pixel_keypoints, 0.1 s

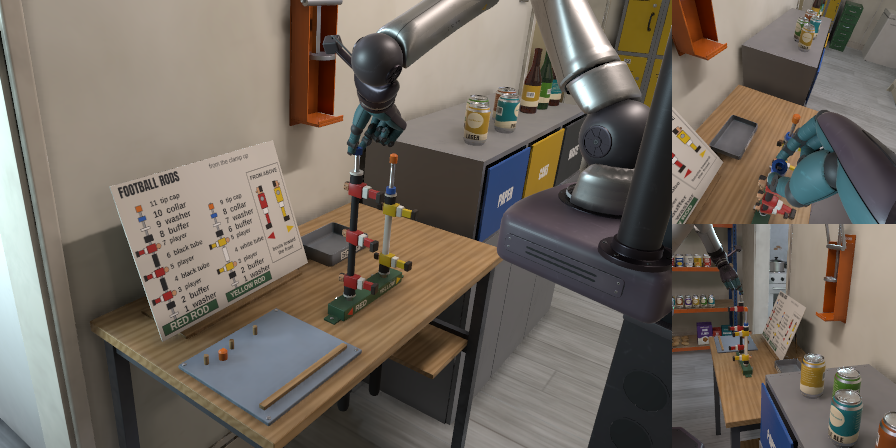R 42 -143 1081, -38 70 61, 62 -30 73, 7, tips 16 30 124, 16 61 125, 7 45 66, -10 42 59, -21 41 53. Base. Camera 652, 4 -91 -41

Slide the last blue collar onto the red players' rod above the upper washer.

R548320508518401510525397505t501504499i501495499m500500500r500500500l500500500
